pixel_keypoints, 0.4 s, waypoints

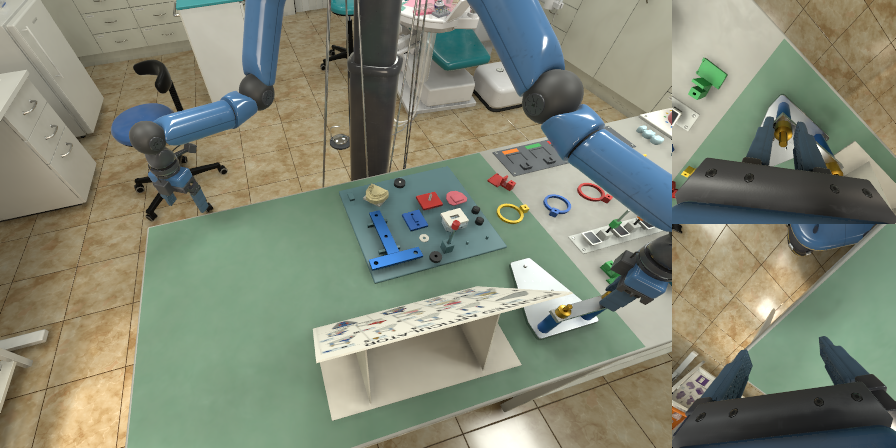R -420 -59 928, 4 62 79, 96 20 -21, 94. L 570 150 676, 4 62 79, -67 60 -43, 30. Base. Camera 761, -4 -62 -79

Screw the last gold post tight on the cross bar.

R333420500 L816561500782623494766591507 B500500500
